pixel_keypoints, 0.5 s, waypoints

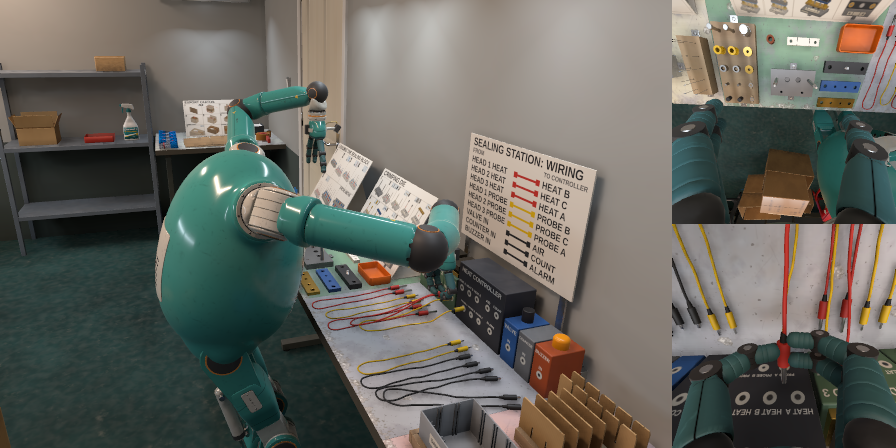R 281 194 1360, 2 94 33, -31 -31 90, 6, tips 0 -12 129, 12 11 130, -12 11 130. L -64 -205 1725, -1 94 34, 31 33 -89, 126, tips 0 75 145, 12 -74 147, -12 -74 147. Base. Camera 733, 1 -94 -34

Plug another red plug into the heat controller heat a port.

R608539510607602514604596509t500516489i500486491m500485492 L480356500487416500475402500 B500500500
